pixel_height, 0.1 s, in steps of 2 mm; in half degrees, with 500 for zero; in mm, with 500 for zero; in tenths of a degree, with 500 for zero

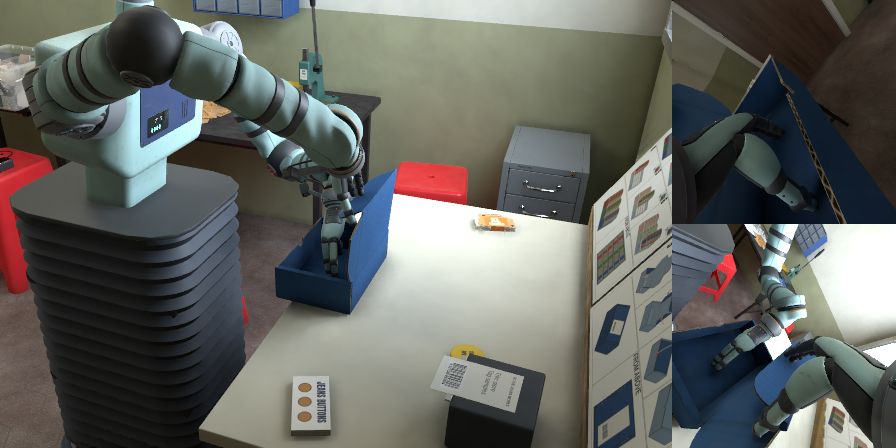R 37 491 990, 22 97 6, 11 -9 99, 81, tips 9 -10 102, 18 89 104, 4 92 105. L 10 670 1091, 16 99 -5, 15 3 99, 81, tips 13 11 102, 17 -84 105, 4 -90 105. Base. Camera 1462, 1 47 88, 100 -2 0

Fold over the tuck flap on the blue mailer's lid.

R353207484499500500500t503499501i501500501m499493501 L335268390500501500490t504493501i503511502m500500500 B500500500
